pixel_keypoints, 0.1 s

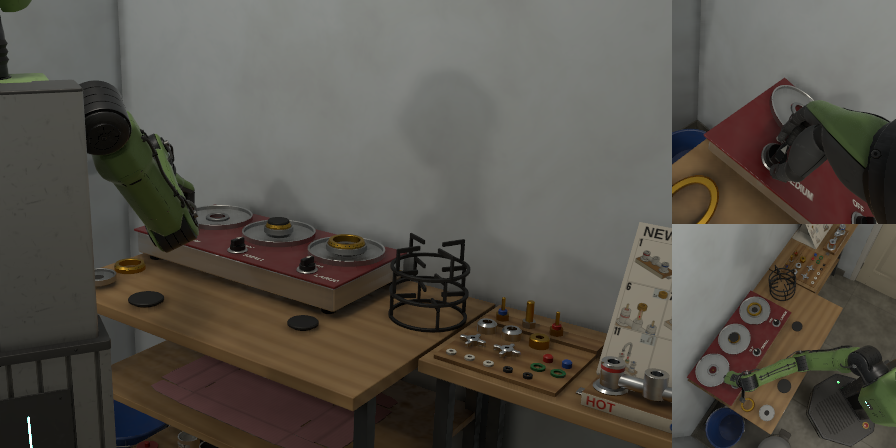R -393 -7 2159, -2 95 30, 46 -26 85, 39, tips 15 19 125, 24 74 125, 6 74 125, -10 40 66. Base. Camera 1559, 2 -95 -30

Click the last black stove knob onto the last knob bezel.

R338429501331505500348495503t500499499i500500500m500500500r500500500 B500500500
